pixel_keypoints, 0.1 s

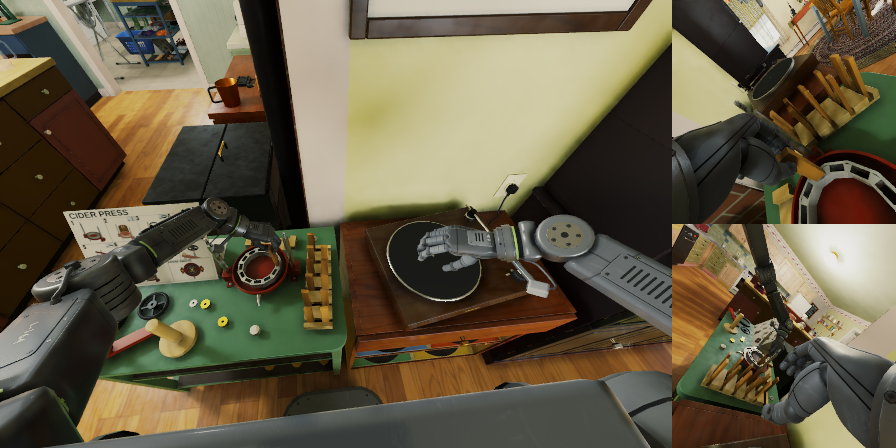R 207 78 508, -38 49 79, -89 -44 -15, 49, tips 12 8 104, 17 69 105, 3 70 105, -11 70 102, -23 72 92. L -202 79 753, 11 60 79, -99 13 3, 5, tips 12 -31 104, 20 -48 105, 5 -48 105, -9 -36 47, -19 -35 42. Base. Head -6 52. Camera 789, 0 -62 -78

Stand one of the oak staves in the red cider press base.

R646516500609563499585545501t500500500i500500500r500500500l500500500 L420503502431537502436537502t501492498i499505499m500505497r500500500l501500501
